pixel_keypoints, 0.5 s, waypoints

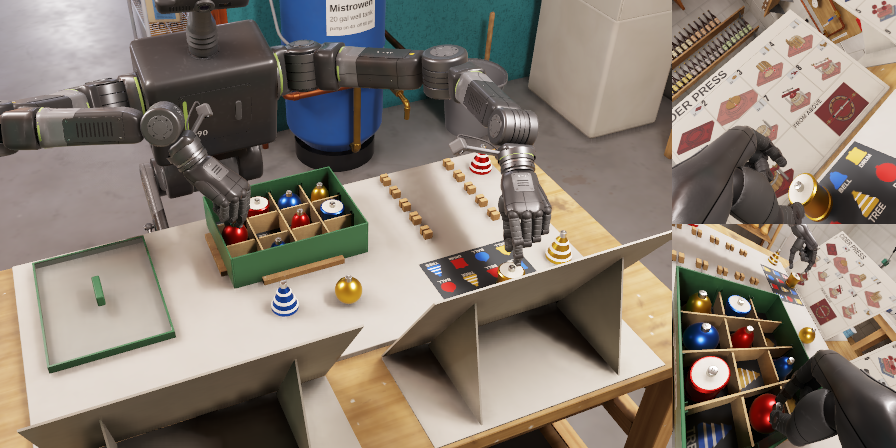R -188 -6 1432, 4 78 62, 92 22 -33, 1, tips 15 34 124, 16 56 126, 7 45 63, -10 43 56, -22 42 51. L 308 48 1349, 2 94 33, -3 -33 94, 30, tips 15 -16 124, 15 -77 126, 6 -44 74, -10 -40 66, -21 -39 60. Base. Camera 1852, -1 -78 -63

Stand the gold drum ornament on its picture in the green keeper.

R391424507395502506402505508t501510497i501490497m500500500r500500500l501499500 L679441500671533498678546502t500500500m500500500r500500500l500500500 B500500500
